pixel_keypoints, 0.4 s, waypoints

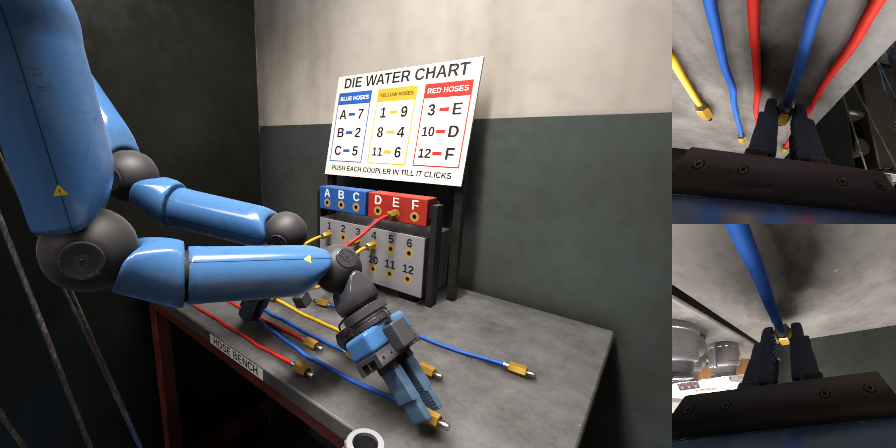R 118 247 490, 52 80 -30, 67 -16 72, 18. L -177 183 754, -40 75 53, -67 16 -73, 18. Base. Camera 384, 1 -97 -22

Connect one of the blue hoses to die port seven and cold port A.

R494542614541632677544624652 L417527605417587623425582597 B500500500
